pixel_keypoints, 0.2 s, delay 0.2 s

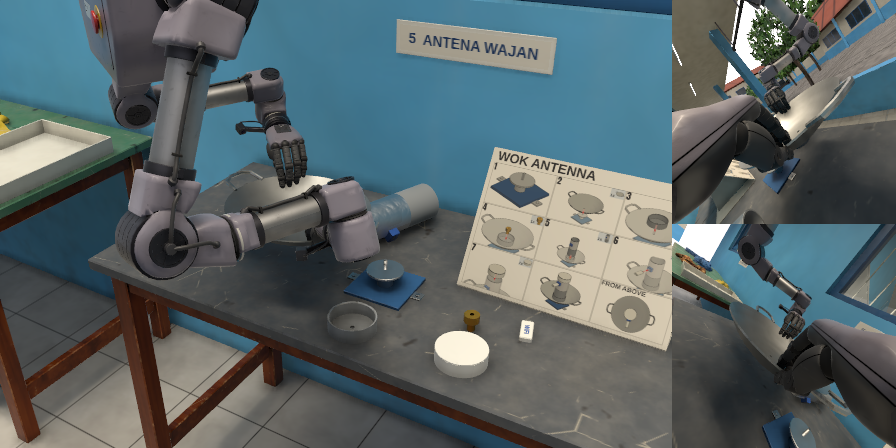R -40 33 1359, -14 50 85, -27 -85 45, 0, tips 15 41 124, 21 53 124, 5 54 125, -11 53 121, -30 55 109. L -115 -93 1590, 16 99 -4, -22 7 97, 0, tips 15 -42 123, 21 -54 125, 5 -54 125, -11 -54 121, -29 -52 109. Base. Camera 1642, -2 -87 -49

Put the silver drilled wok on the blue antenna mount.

R542476492530534491527521491t510546469i498477487m500485491r500493497l498500500 L472361488482442490484440490t509456469i498529484m500512493r500504498l496501500 B500500500
